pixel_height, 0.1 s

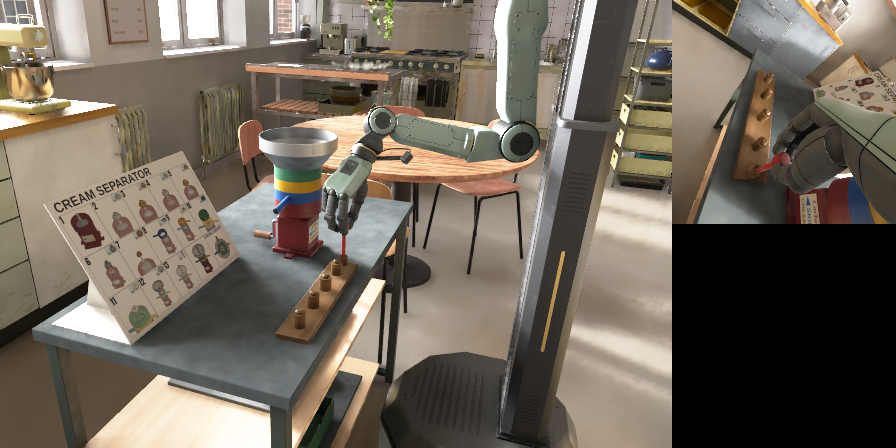R 35 482 1169, -6 100 6, -63 1 -78, 11, tips 19 40 148, 31 70 150, 8 71 149, -13 49 76. Base. Camera 599, 1 38 93, 100 -3 0

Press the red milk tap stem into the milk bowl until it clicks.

R344225117500500500489t504528489i498485494m499487494r500500497 B500500500
